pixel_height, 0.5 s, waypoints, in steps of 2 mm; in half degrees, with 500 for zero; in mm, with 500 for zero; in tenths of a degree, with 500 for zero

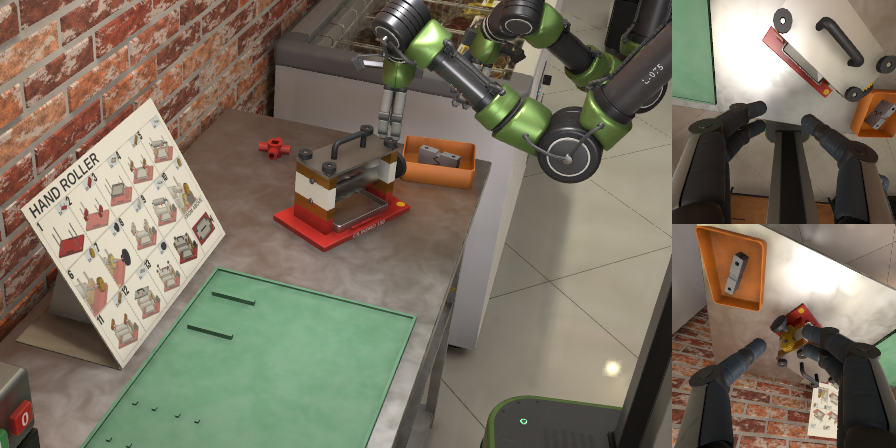R 301 766 1703, -30 95 4, 14 8 -99, 39, tips 0 -29 145, 12 28 146, -12 28 147. L 158 759 1528, -1 100 0, 20 0 98, 38, tips 0 28 146, 12 -27 147, -12 -27 147. Base. Camera 1859, 4 54 84, 100 -7 0

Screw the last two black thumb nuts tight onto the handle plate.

R458093546500500500501t500500500i500500500m500500500 L393125550500500499501t500499499i500500500m500500500 B500500500
